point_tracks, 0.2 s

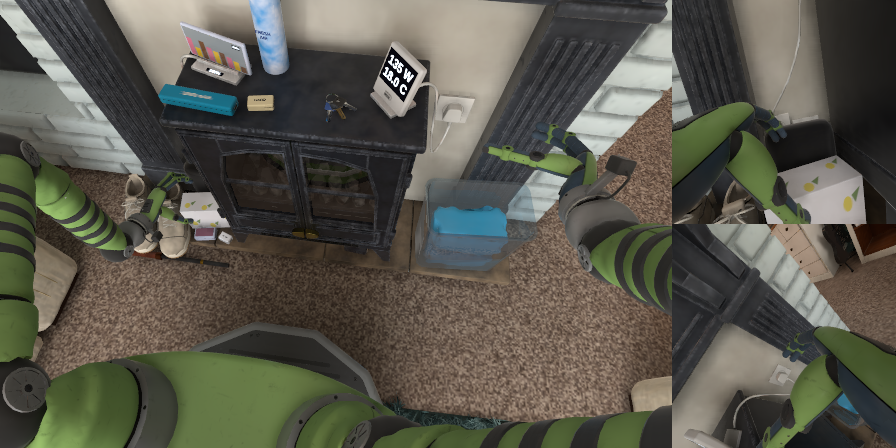R 296 -138 629, -56 -56 61, 83 -31 47, 118, tips 15 -28 141, 23 110 144, 6 110 144. L -446 -69 1161, 44 -9 89, 3 100 9, 104, tips 15 18 143, 23 -100 144, 6 -101 144. Camera 1260, -1 -45 -89
0: (586.3, 174.2, 0.556)
1: (489.1, 148.0, 0.597)
2: (540.4, 130.5, 0.661)
3: (0.015, -0.028, 0.141)
4: (0.023, 0.110, 0.144)
5: (0.006, 0.110, 0.144)
10: (153.0, 201.9, 1.054)
11: (188.6, 220.6, 1.166)
12: (186.1, 179.5, 1.155)
13: (0.015, 0.018, 0.143)
14: (0.023, -0.100, 0.144)
15: (0.006, -0.101, 0.144)

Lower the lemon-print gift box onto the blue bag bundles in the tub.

0: (587.2, 175.3, 0.555)
1: (489.9, 149.0, 0.596)
2: (541.1, 131.3, 0.661)
10: (153.0, 201.8, 1.054)
11: (188.6, 220.6, 1.166)
12: (186.1, 179.4, 1.155)
15: (0.006, -0.100, 0.144)
